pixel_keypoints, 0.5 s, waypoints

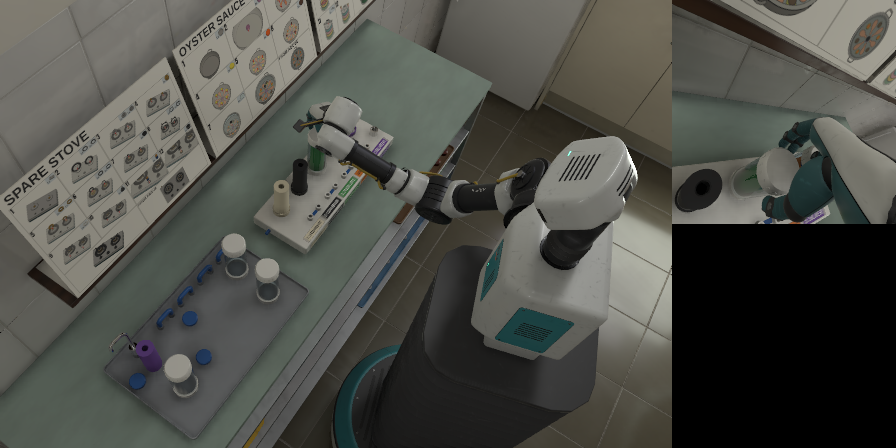R -45 -235 1644, -7 51 86, -34 -82 46, 64, tips 15 7 124, 24 86 125, 6 86 126, -10 40 66, -22 40 59. Base. Camera 1485, 8 -51 -86

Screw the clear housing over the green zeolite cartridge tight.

R484322500499372511465363489t500500500i500500500m500500500r500500499l500500500 B500500500
